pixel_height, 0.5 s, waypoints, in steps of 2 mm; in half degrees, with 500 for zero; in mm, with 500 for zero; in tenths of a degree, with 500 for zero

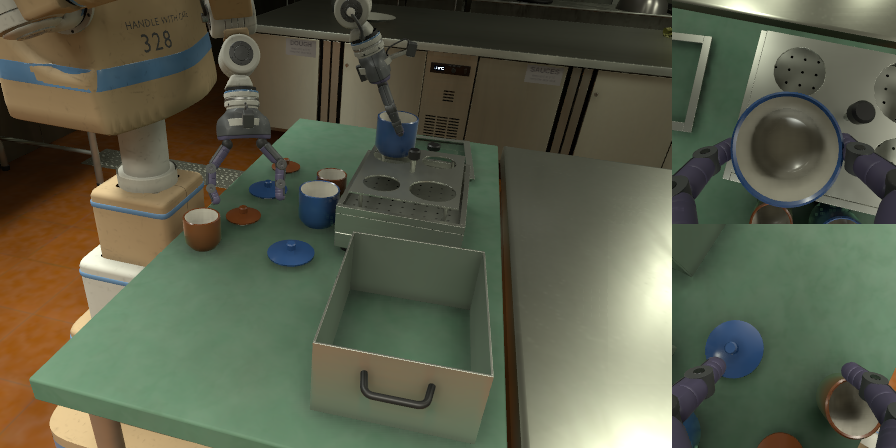R -132 421 824, 10 91 -41, -97 0 -23, 96, tips 0 -56 146, 0 56 147. L 142 341 1033, 44 90 0, 0 0 -100, 76, tips 0 49 146, 0 -43 146. Base. Camera 1343, 3 50 87, 100 -6 0

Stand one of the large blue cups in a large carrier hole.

R199203443510547501501t500499500i500500500 L395120501500500500485t500470496i500543488 B500500500
